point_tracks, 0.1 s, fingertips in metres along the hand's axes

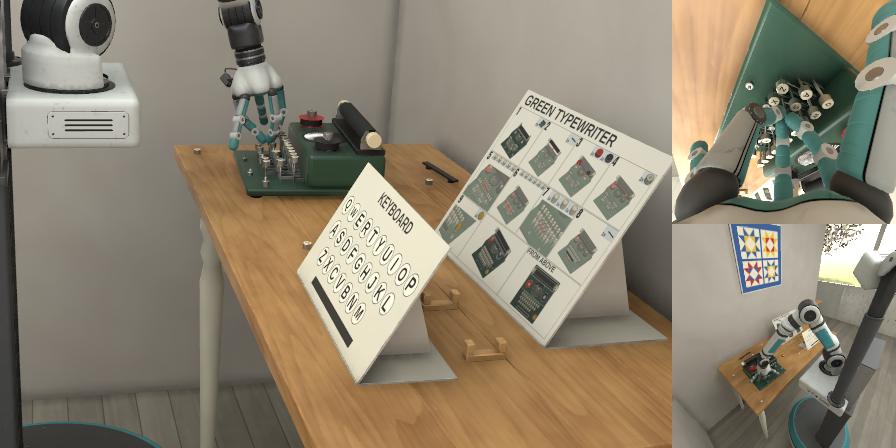R -139 -179 2033, 19 94 28, 96 -12 -25, 3, tips 0 -10 147, 111 -36 131, 7 6 146, -7 6 146, -110 -36 131. Base. Camera 580, 7 -94 -33
0: (253.9, 76.8, 2.000)
1: (261.2, 135.5, 2.036)
2: (271.7, 133.9, 2.030)
3 thumb: (0.000, -0.010, 0.147)
4 index: (0.111, -0.036, 0.131)
5 middle: (0.007, 0.006, 0.146)
6 ring: (-0.007, 0.006, 0.146)
7 little: (-0.110, -0.036, 0.131)
base: (0.000, 0.000, 0.000)

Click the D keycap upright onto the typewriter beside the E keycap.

0: (254.5, 75.6, 1.996)
1: (261.7, 134.5, 2.033)
2: (272.9, 132.6, 2.028)
4 index: (0.112, -0.037, 0.129)
5 middle: (0.006, 0.009, 0.147)
6 ring: (-0.005, 0.008, 0.147)
7 little: (-0.113, -0.037, 0.129)
